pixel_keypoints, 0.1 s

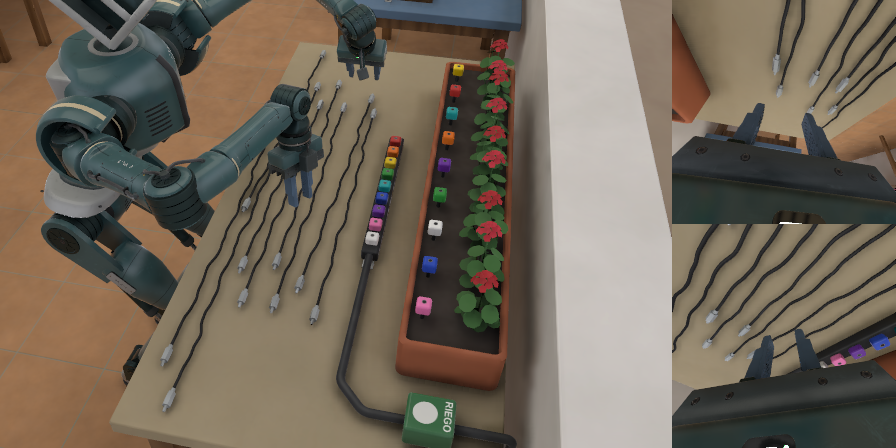R -74 -58 1339, 6 82 57, 66 -46 59, 31. L 71 -376 1619, 10 32 94, -98 -15 15, 53. Base. Camera 1000, 0 -71 -70

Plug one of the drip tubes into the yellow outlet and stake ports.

R461397487458482486474470481 L526236502521275500537278503 B500500500
